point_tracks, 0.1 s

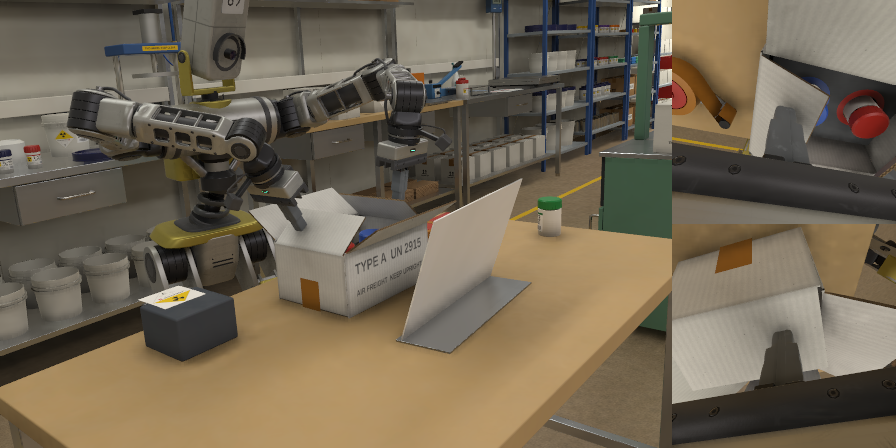R -72 -1 1240, 41 70 58, -74 -11 66, 0. L 128 -53 1318, -6 93 35, -67 23 -71, 0. Base. Camera 455, -7 -97 -24
0: (268.6, 176.4, 1.171)
1: (301.5, 222.9, 1.234)
2: (294.3, 221.8, 1.247)
10: (402.6, 140.2, 1.276)
11: (394.2, 198.2, 1.311)
12: (400.0, 196.3, 1.325)
base: (0.000, 0.000, 0.000)

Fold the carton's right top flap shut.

0: (272.7, 184.8, 1.180)
1: (305.1, 230.5, 1.244)
2: (297.9, 229.3, 1.257)
10: (399.4, 151.5, 1.271)
11: (390.8, 209.3, 1.306)
12: (396.7, 207.3, 1.321)
